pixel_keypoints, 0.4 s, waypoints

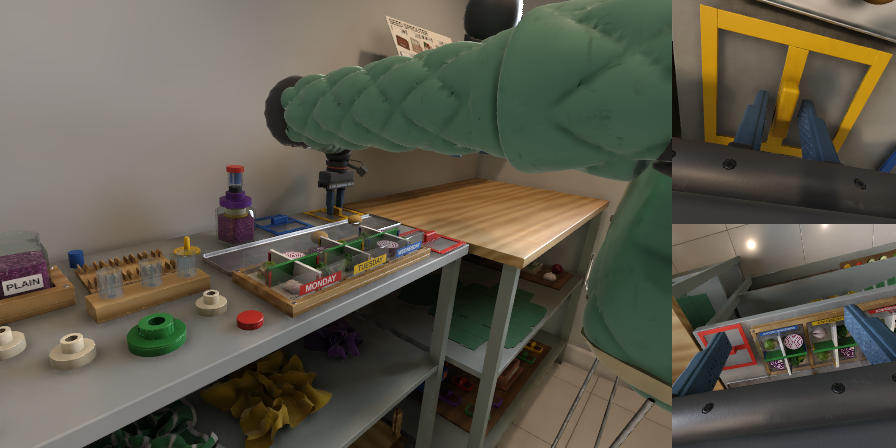R 237 -132 679, -6 96 29, -69 17 -71, 110. L -5 -43 1197, -6 96 28, -67 17 -72, 30. Base. Camera 1164, 6 -96 -29

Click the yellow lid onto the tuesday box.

R645277500 L500418499495477508500475490 B500500500
